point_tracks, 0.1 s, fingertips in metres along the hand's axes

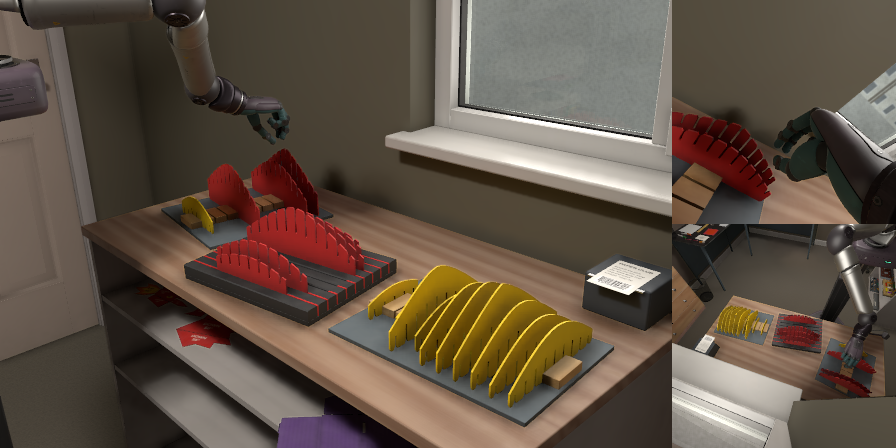R -145 -211 1709, 35 77 54, 74 -58 35, 9, tips 15 35 124, 24 58 125, 7 59 125, -10 41 65, -21 39 59. Base. Camera 632, -4 -93 -37
0: (254.5, 92.3, 1.644)
1: (270.2, 138.7, 1.704)
2: (279.3, 132.3, 1.714)
3 thumb: (0.015, 0.035, 0.124)
4 index: (0.024, 0.058, 0.125)
5 middle: (0.007, 0.059, 0.125)
6 ring: (-0.010, 0.041, 0.065)
7 little: (-0.021, 0.039, 0.059)
base: (0.000, 0.000, 0.000)

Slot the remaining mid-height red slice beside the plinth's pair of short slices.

0: (250.4, 94.3, 1.702)
1: (268.0, 138.0, 1.763)
2: (276.7, 131.5, 1.771)
5 middle: (0.007, 0.058, 0.125)
6 ring: (-0.010, 0.041, 0.066)
